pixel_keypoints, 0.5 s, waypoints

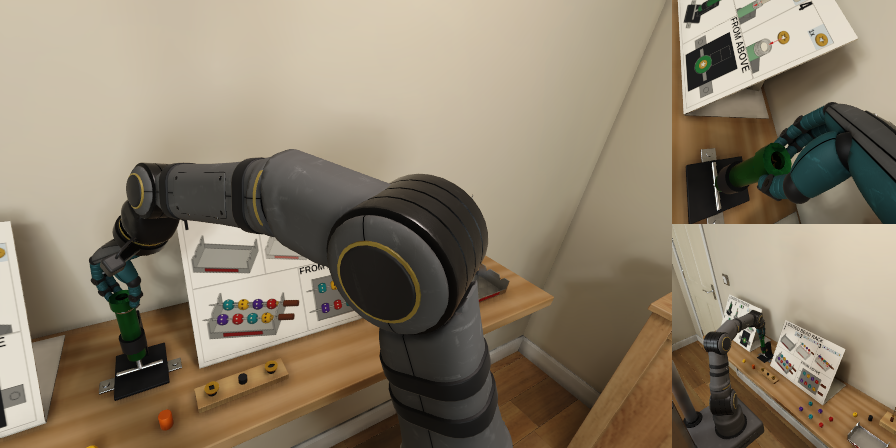R -321 110 506, -6 89 44, -93 -21 29, 28, tips 12 19 104, 18 60 105, 3 58 105. Base. Camera 516, 7 -89 -44

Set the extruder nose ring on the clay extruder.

R270502499282618483294598514t502511498i500492498m500495499 B500500500
